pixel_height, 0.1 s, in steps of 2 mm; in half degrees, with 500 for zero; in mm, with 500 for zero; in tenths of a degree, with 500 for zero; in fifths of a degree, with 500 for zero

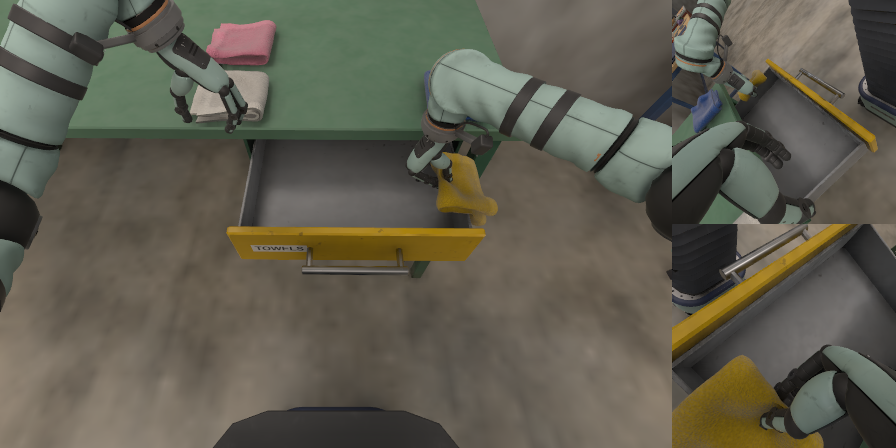R 189 478 379, 58 82 0, -82 58 -1, 6, tips 12 22 105, 18 40 105, 4 41 105. L -186 330 376, -26 97 0, -97 -26 0, 45, tips 13 -11 104, 18 -69 106, 3 -69 105. Base. Head 0 45. Camera 1253, 0 86 52, 100 0 0

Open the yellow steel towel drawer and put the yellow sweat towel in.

R430183385500500500494t505537484i497481490m501489493 L208119461500500500499t500500500i500500500m500501500 E500501
